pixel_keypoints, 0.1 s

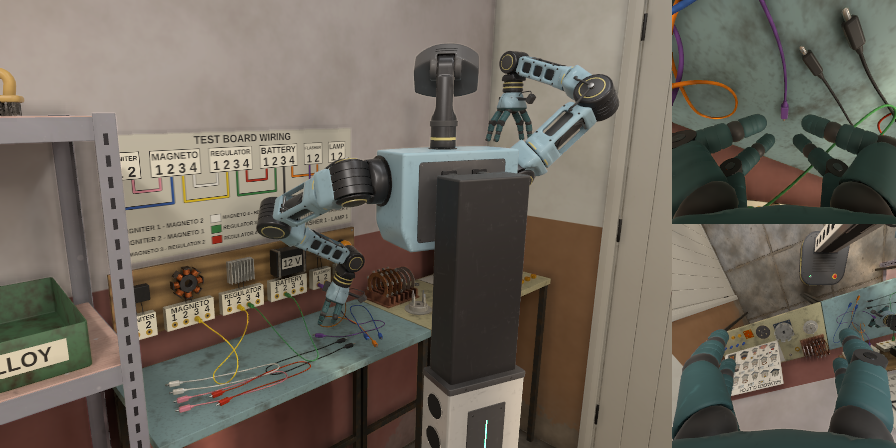R 541 -272 1508, 1 98 22, -93 9 -37, 112, tips 19 -66 131, 19 66 131, -19 66 131, -19 -66 131. L -29 307 1536, -34 91 25, -11 22 -97, 29, tips 19 23 109, 19 -23 109, -19 -18 131, -19 18 131. Base. Camera 692, -1 -98 -22

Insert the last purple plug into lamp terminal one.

R674310500687368500654370500 L503594500489649497491637503t500501500i500499500m500500500r500500500 B500500500
